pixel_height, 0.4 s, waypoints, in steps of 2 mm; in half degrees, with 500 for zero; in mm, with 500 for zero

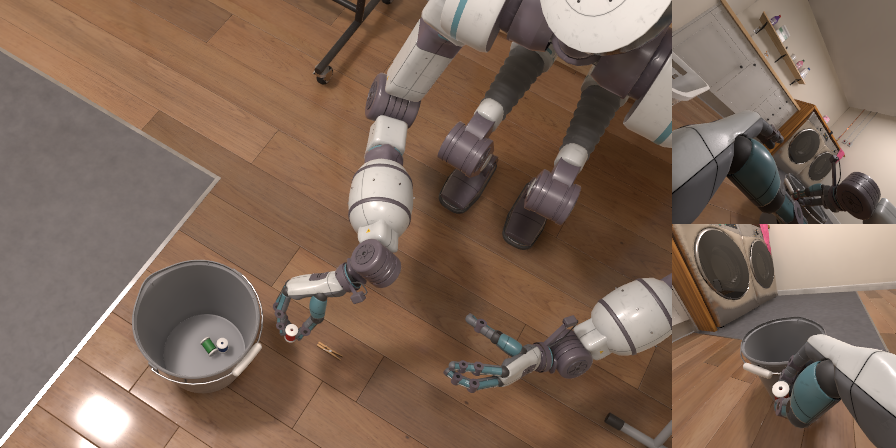R 32 1647 574, -25 78 -57, -91 0 41, 10, tips 21 41 152, 30 73 154, 6 71 153. L 396 1565 522, -91 0 42, 40 30 87, 119, tips 21 13 152, 30 -130 154, 6 -130 154. Camera 1913, 7 89 45, 100 -8 0

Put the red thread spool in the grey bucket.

R260309163505502490490t501506499i500494498m500500500 L464344174500500500500
